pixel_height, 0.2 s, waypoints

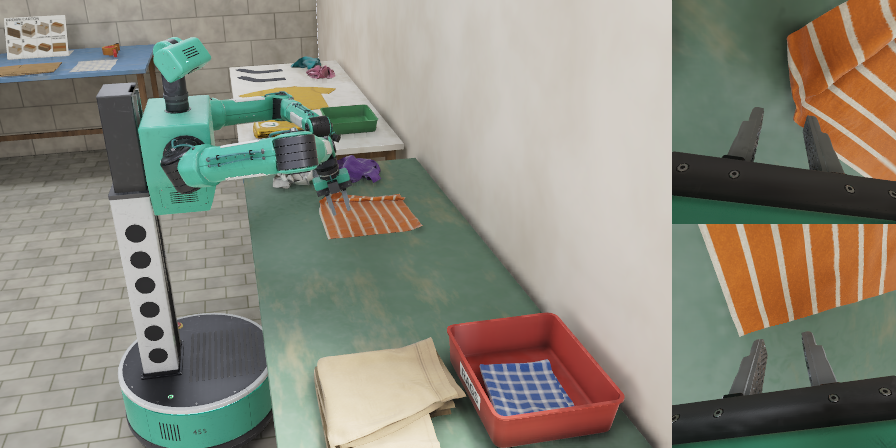R -9 870 1848, 26 97 3, 96 -26 14, 36. L -79 897 2125, 0 100 1, 62 0 -78, 41. Base. Camera 968, -1 45 89, 100 3 0

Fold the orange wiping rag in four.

R346206101500500505503 L322179082500517500497 B500500500
